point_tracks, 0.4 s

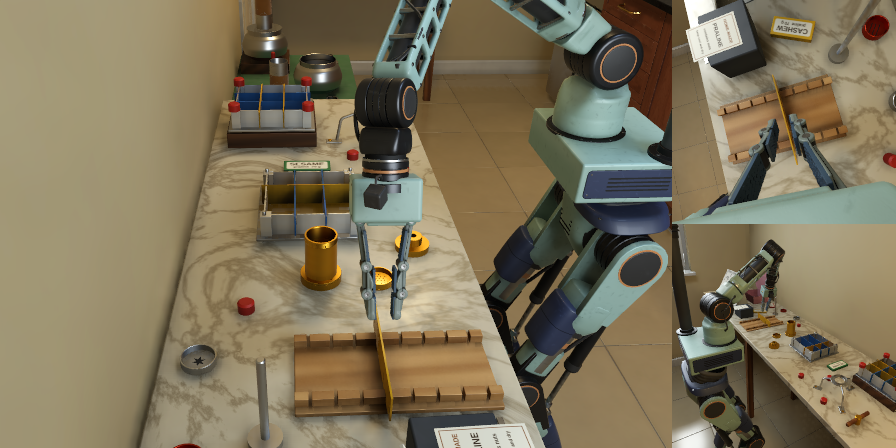R 67 113 922, 0 98 20, -100 1 -4, 22. Base. Camera 704, 1 -85 -53
0: (383.6, 219.4, 0.898)
1: (397.1, 302.0, 0.923)
2: (367.7, 302.4, 0.921)
base: (0.000, 0.000, 0.000)

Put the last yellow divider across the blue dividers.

0: (384.0, 239.0, 0.908)
1: (397.7, 320.5, 0.931)
2: (368.6, 321.2, 0.929)
